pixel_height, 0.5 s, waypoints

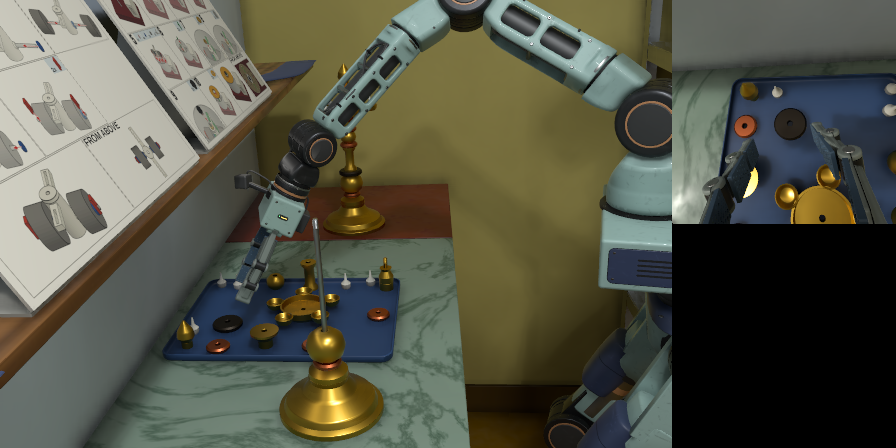R -201 536 1146, -50 86 -7, -14 0 99, 70. Base. Camera 630, -3 36 93, 100 7 0

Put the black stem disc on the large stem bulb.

R241280092500503501500
